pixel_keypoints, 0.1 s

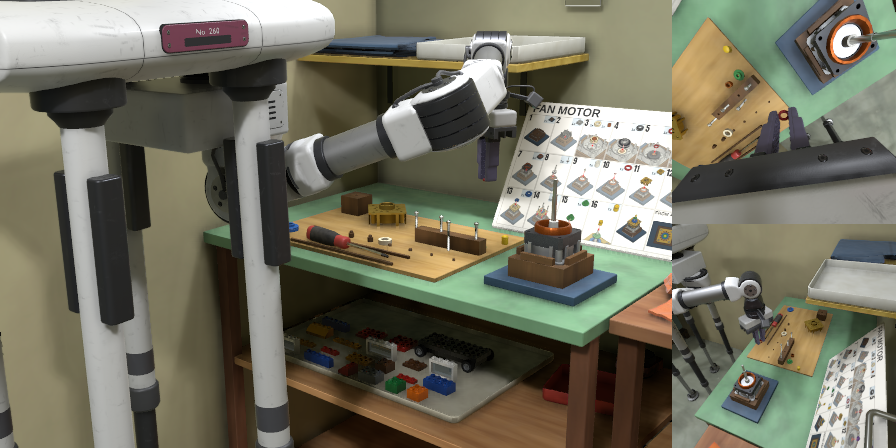R 278 -93 1582, 2 97 26, 36 24 -90, 14. Base. Camera 1309, -2 -96 -27

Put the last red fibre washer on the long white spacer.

R678311475671409474680413476 B500500500
